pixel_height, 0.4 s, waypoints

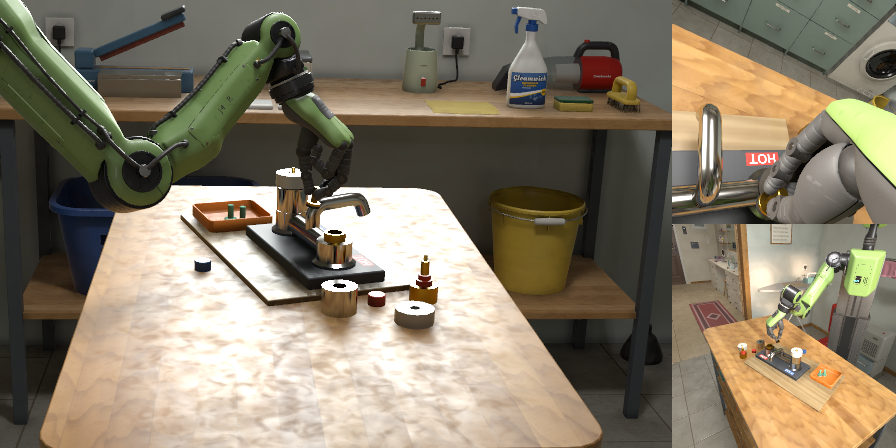R -14 412 1570, -17 98 3, 96 18 -21, 0, tips 15 38 124, 24 53 125, 6 53 125, -10 42 56. Base. Camera 547, 1 28 96, 100 -4 0

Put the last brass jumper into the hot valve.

R337208113501531504500t501508497i498495498m500496498r500500500 B500500500
